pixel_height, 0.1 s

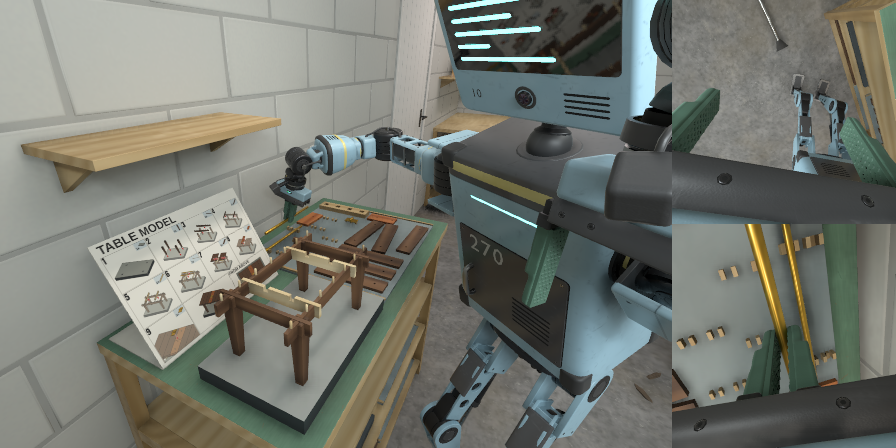R -154 494 1088, -20 97 11, -86 -23 45, 9. L 201 181 195, 0 100 0, -40 0 92, 110. Base. Camera 621, 1 43 90, 100 -1 0

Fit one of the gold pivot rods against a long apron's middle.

R295212159500500499491 L608337440 B500500500
